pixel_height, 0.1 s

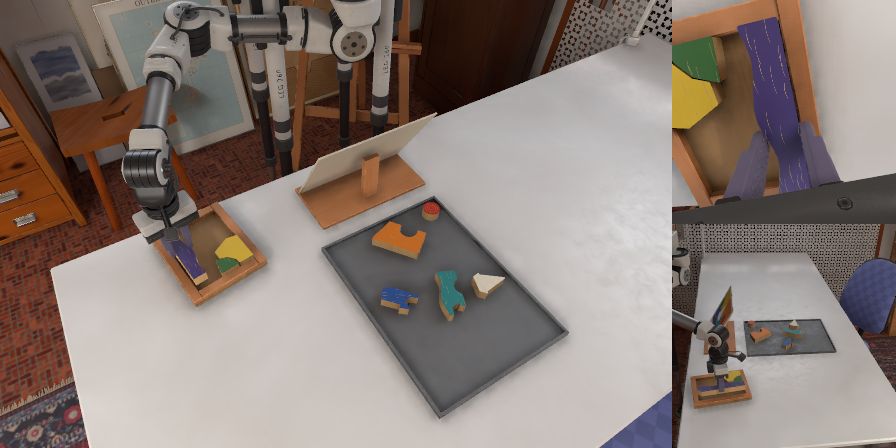R -338 786 601, 0 100 0, -77 0 -63, 30. Base. Camera 852, -1 77 64, 100 1 0

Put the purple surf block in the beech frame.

R179246064500500500470 B500500500
